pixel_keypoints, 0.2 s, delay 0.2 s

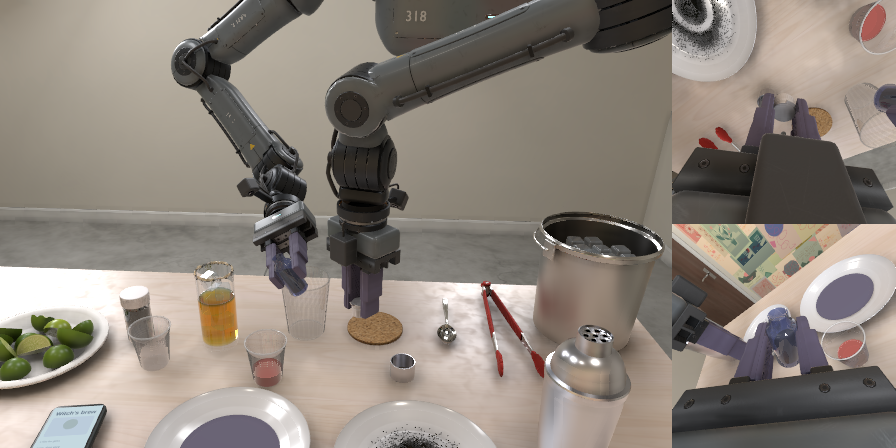R -73 73 777, 11 65 -75, -88 42 23, 29. L 36 111 734, 0 92 40, -66 -30 69, 23. Base. Camera 545, 0 -92 -40

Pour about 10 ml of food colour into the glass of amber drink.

R410473540421536549412547542 L523569567518668552525679572 B500500500
